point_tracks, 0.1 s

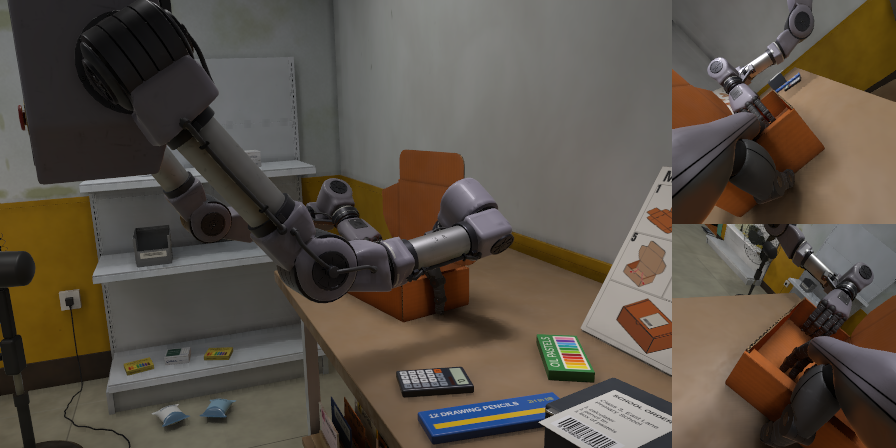R 166 147 1055, 6 98 19, -55 -13 83, 70, tips 15 4 124, 24 89 126, 5 89 125, -15 89 122, -37 89 109. L 58 119 1232, 18 98 -3, -39 10 92, 4, tips 15 -39 122, 21 -59 125, 5 -58 124, -12 -59 121, -31 -63 109. Base. Camera 387, -5 -98 -21
0: (420.2, 239.1, 1.032)
1: (438.9, 306.5, 1.018)
2: (406.8, 295.1, 1.092)
3: (0.015, 0.004, 0.124)
4: (0.024, 0.089, 0.126)
5: (0.005, 0.089, 0.125)
6: (-0.015, 0.089, 0.122)
7: (-0.037, 0.089, 0.109)
10: (351.5, 223.3, 1.235)
11: (358.8, 276.5, 1.243)
12: (363.5, 276.4, 1.221)
13: (0.015, -0.039, 0.122)
14: (0.021, -0.059, 0.125)
15: (0.005, -0.058, 0.124)
16: (-0.012, -0.059, 0.121)
17: (-0.031, -0.063, 0.109)
base: (0.000, 0.000, 0.000)

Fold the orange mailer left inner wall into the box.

0: (418.3, 244.5, 1.033)
1: (438.4, 312.1, 1.014)
2: (405.5, 301.2, 1.091)
4: (0.024, 0.090, 0.126)
5: (0.005, 0.094, 0.127)
7: (-0.036, 0.089, 0.109)
10: (349.7, 231.7, 1.234)
11: (356.6, 285.2, 1.239)
12: (360.5, 285.2, 1.220)
13: (0.016, -0.047, 0.120)
14: (0.021, -0.053, 0.123)
15: (0.005, -0.055, 0.123)
16: (-0.012, -0.058, 0.120)
17: (-0.031, -0.062, 0.109)
